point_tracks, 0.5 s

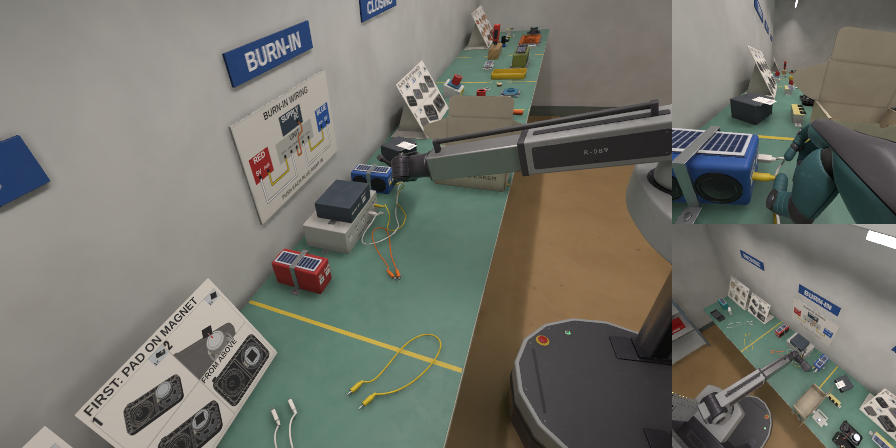R 240 -170 1404, -18 42 89, 68 -61 42, 5, tips 18 30 104, 18 65 105, 6 36 86, -9 31 76, -18 32 67. Base. Camera 785, -15 -80 -58
0: (409.4, 160.1, 1.297)
1: (396.1, 180.0, 1.399)
2: (400.1, 176.3, 1.409)
3: (0.018, 0.030, 0.104)
4: (0.018, 0.065, 0.105)
5: (0.006, 0.036, 0.086)
6: (-0.009, 0.031, 0.076)
7: (-0.018, 0.032, 0.067)
base: (0.000, 0.000, 0.000)

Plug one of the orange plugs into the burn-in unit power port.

0: (411.4, 156.5, 1.281)
1: (397.9, 176.8, 1.383)
2: (401.8, 173.2, 1.394)
3: (0.018, 0.030, 0.103)
4: (0.019, 0.065, 0.105)
5: (0.006, 0.036, 0.087)
6: (-0.009, 0.031, 0.078)
7: (-0.018, 0.032, 0.071)
